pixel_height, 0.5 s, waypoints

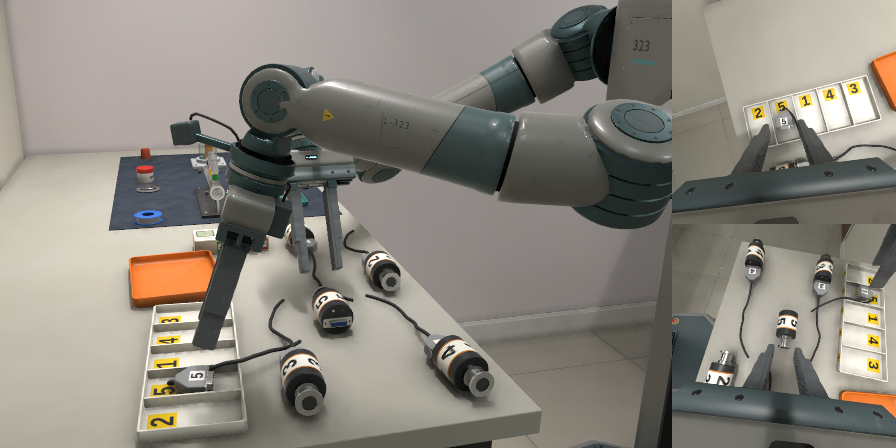R -20 355 931, 13 88 -46, -96 0 -27, 36. L -137 337 691, -32 95 -3, -9 0 100, 52. Camera 421, 0 30 95, 100 -1 0

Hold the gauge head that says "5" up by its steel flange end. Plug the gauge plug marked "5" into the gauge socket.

R323300019499500501500 L193367031
